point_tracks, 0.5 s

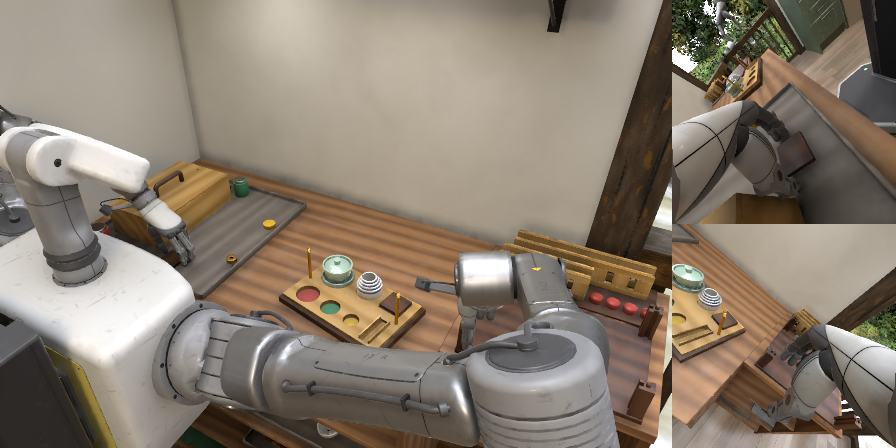R 240 184 939, 2 82 57, 41 -53 74, 70, tips 12 8 134, 25 94 136, 6 94 135, -11 94 131. L -424 80 1380, 9 78 62, -85 -27 45, 69, tips 12 -9 134, 26 -94 136, 7 -94 136, -11 -44 71. Base. Camera 866, -2 -82 -57
0: (478.6, 274.5, 0.871)
1: (463.6, 343.4, 0.906)
2: (474.6, 309.6, 0.973)
3: (0.012, 0.008, 0.134)
4: (0.025, 0.094, 0.136)
5: (0.006, 0.094, 0.135)
6: (-0.011, 0.094, 0.131)
10: (159.8, 217.6, 1.305)
11: (161.4, 248.6, 1.400)
12: (185.5, 258.5, 1.360)
13: (0.012, -0.009, 0.134)
14: (0.026, -0.094, 0.136)
15: (0.007, -0.094, 0.136)
16: (-0.011, -0.044, 0.071)
base: (0.000, 0.000, 0.000)

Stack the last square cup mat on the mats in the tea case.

0: (478.6, 274.6, 0.871)
1: (463.6, 343.5, 0.906)
2: (474.6, 309.7, 0.973)
3: (0.011, 0.007, 0.134)
5: (0.006, 0.093, 0.135)
10: (159.8, 217.7, 1.305)
11: (163.0, 249.3, 1.397)
12: (183.9, 257.9, 1.362)
13: (0.013, -0.015, 0.134)
14: (0.026, -0.087, 0.136)
15: (0.007, -0.087, 0.136)
16: (-0.011, -0.043, 0.071)
